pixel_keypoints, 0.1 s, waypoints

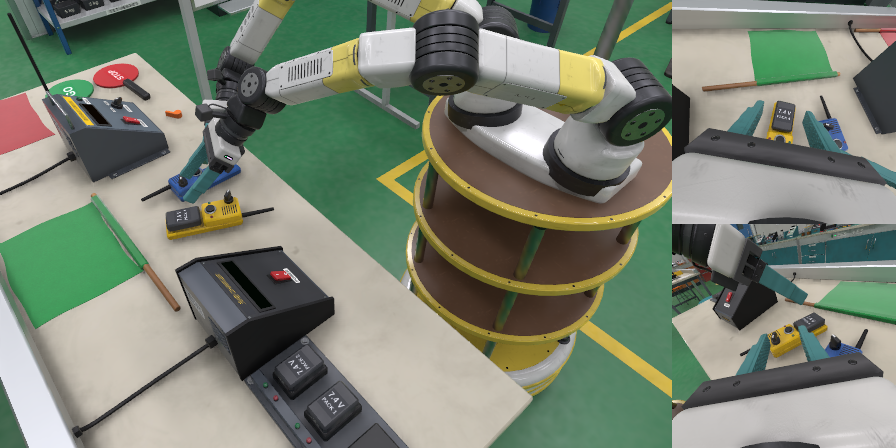R -270 -151 1143, -8 93 -37, -100 -6 7, 50. L -308 -83 1049, -65 65 40, -29 -70 66, 68. Camera 842, -1 -68 -73

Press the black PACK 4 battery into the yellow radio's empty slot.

R391329502398395502368393502 L388373494353416494358455494
